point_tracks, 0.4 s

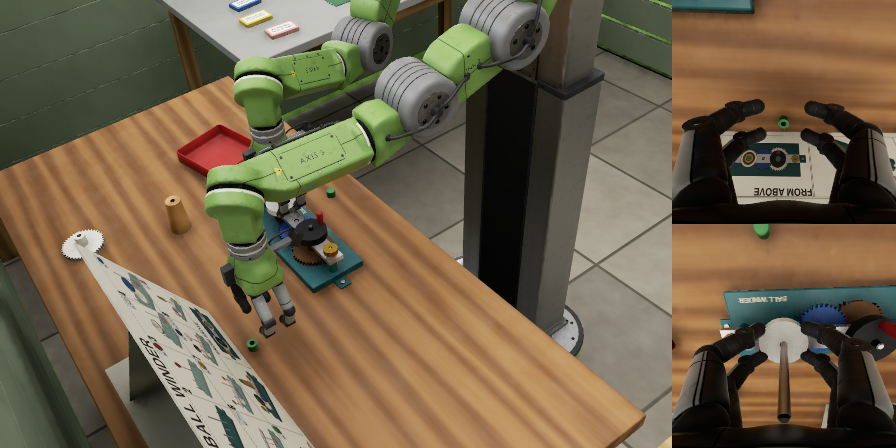R -103 -45 1357, 10 74 67, 56 51 -65, 37, tips 19 -27 146, 18 26 146, -18 27 146, -18 -28 146. L -113 145 1162, 10 74 67, 56 51 -65, 42, tips 18 29 139, 18 -29 139, -18 -28 139, -18 28 139. Base. Camera 1780, -10 -74 -67
0: (270.1, 147.5, 1.277)
1: (272.6, 191.8, 1.376)
2: (288.1, 206.8, 1.339)
3: (0.019, -0.027, 0.146)
4: (0.018, 0.026, 0.146)
5: (-0.018, 0.027, 0.146)
6: (-0.018, -0.028, 0.146)
10: (251.2, 260.8, 1.082)
11: (274.1, 325.0, 1.142)
12: (255.0, 302.2, 1.182)
13: (0.018, 0.029, 0.139)
14: (0.018, -0.029, 0.139)
15: (-0.018, -0.028, 0.139)
16: (-0.018, 0.028, 0.139)
base: (0.000, 0.000, 0.000)

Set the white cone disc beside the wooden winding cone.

0: (270.0, 147.4, 1.277)
1: (274.4, 193.6, 1.371)
2: (286.0, 204.8, 1.343)
3: (0.018, -0.016, 0.142)
4: (0.018, 0.008, 0.140)
5: (-0.018, 0.009, 0.141)
6: (-0.018, -0.009, 0.141)
10: (251.2, 260.7, 1.082)
11: (288.0, 341.3, 1.114)
12: (242.7, 287.4, 1.210)
13: (0.018, 0.073, 0.147)
14: (0.018, -0.074, 0.146)
15: (-0.018, -0.074, 0.146)
16: (-0.018, 0.074, 0.146)
